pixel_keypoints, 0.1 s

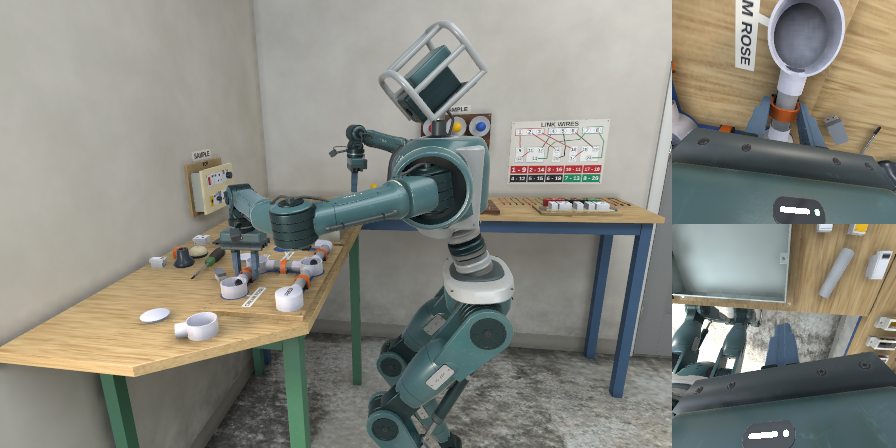R 69 -135 1524, -2 96 26, -10 -26 96, 0. L -235 132 1050, 3 97 26, -98 -2 20, 36. Base. Camera 1277, -4 -96 -26

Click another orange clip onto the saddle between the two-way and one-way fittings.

R517399500516447500516445500 L407518505403582504420583505 B500500500
